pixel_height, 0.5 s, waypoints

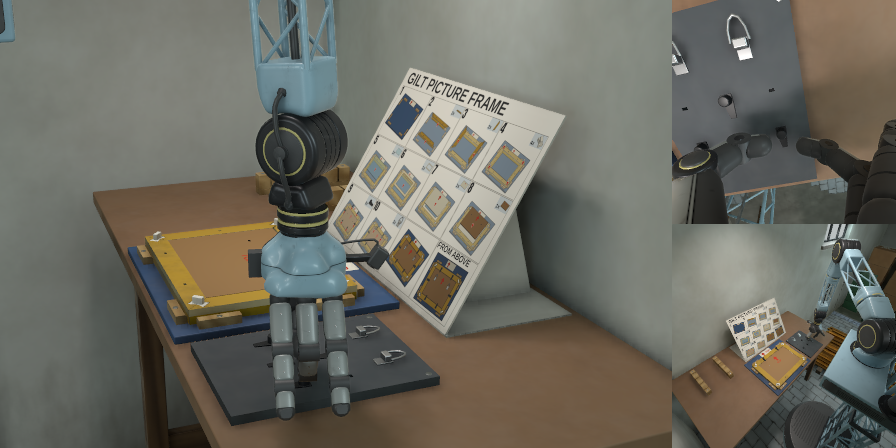R -38 509 994, 0 100 -1, 12 -1 -99, 28, tips 0 -27 158, 30 125 157, 0 25 160, -30 122 160. Base. Camera 538, 0 31 95, 100 0 0

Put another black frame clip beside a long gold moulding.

R303371018500500500501t500500500i500500500m500501500r500503497
